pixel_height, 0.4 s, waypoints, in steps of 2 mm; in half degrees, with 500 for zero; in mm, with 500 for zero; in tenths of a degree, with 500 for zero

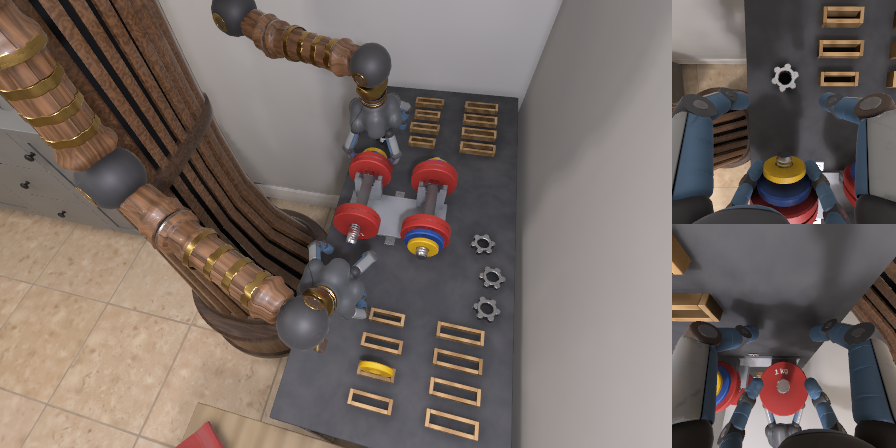R -53 768 366, 18 74 64, -55 -47 69, 102, tips 0 -61 179, 61 0 179, 0 61 179, -61 0 179. L 44 727 730, 7 97 25, 86 -18 48, 127, tips 0 77 179, 77 0 179, -10 -69 178, -70 -9 178. Base. Camera 1621, -8 84 54, 100 9 0

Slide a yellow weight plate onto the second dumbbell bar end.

R343272426500500500501t500500499i500500500m500500500r500501500 L377141447500500500511t500500500i500500500m498488500r489500500 B500500500
